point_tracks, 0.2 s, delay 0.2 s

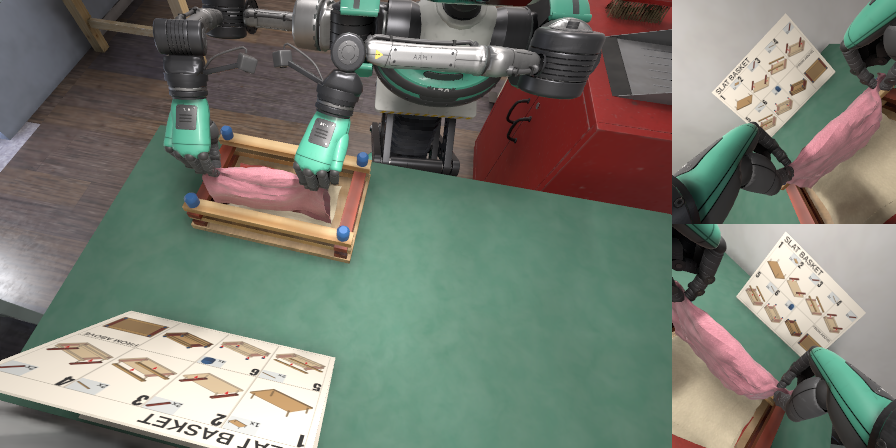R -230 -105 667, 0 46 89, -6 89 -46, 0, tips 16 39 123, 17 54 124, 7 45 63, -10 43 56, -22 42 51. L -39 -74 634, 0 49 87, 40 -80 45, 0, tips 15 -40 124, 17 -53 125, 7 -45 63, -11 -43 56, -22 -42 51. Base. Camera 1511, 1 -48 -88
0: (190.6, 122.7, 0.561)
1: (215.1, 163.5, 0.672)
2: (212.8, 172.0, 0.662)
3: (0.016, 0.039, 0.123)
4: (0.017, 0.054, 0.124)
5: (0.007, 0.045, 0.063)
6: (-0.010, 0.043, 0.056)
7: (-0.022, 0.042, 0.051)
10: (309.3, 134.8, 0.529)
11: (315.8, 177.7, 0.638)
12: (311.1, 185.9, 0.629)
13: (0.015, -0.040, 0.124)
14: (0.017, -0.053, 0.125)
15: (0.007, -0.045, 0.063)
16: (-0.011, -0.043, 0.056)
17: (-0.022, -0.042, 0.051)
base: (0.000, 0.000, 0.000)

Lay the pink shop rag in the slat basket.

0: (193.1, 128.6, 0.571)
1: (216.7, 167.9, 0.682)
2: (214.4, 176.3, 0.673)
3: (0.018, 0.063, 0.112)
4: (0.021, 0.029, 0.111)
6: (-0.011, 0.042, 0.056)
10: (309.9, 140.4, 0.540)
11: (316.1, 181.6, 0.649)
12: (311.5, 189.8, 0.640)
13: (0.019, -0.065, 0.112)
14: (0.022, -0.028, 0.112)
16: (-0.010, -0.043, 0.056)
